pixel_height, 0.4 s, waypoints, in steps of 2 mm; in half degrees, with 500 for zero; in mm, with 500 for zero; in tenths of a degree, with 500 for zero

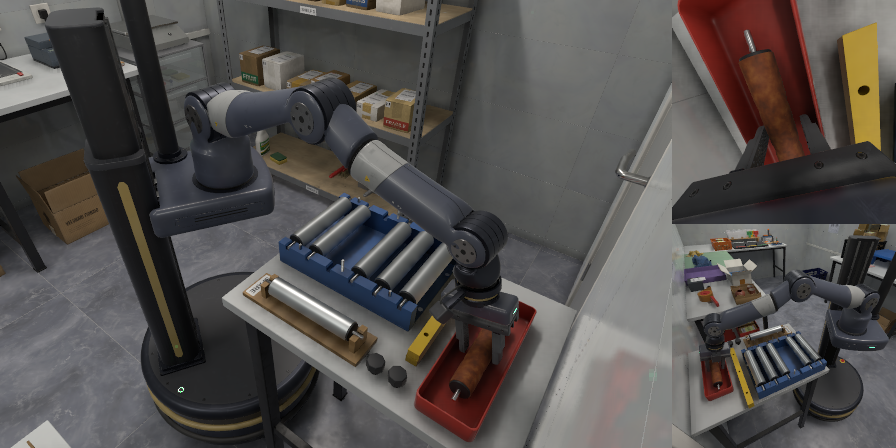R 258 625 461, 20 97 -16, -77 25 59, 47. Base. Camera 1430, 1 61 79, 100 -1 0

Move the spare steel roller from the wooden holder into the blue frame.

R483329429501494500500 B500500500
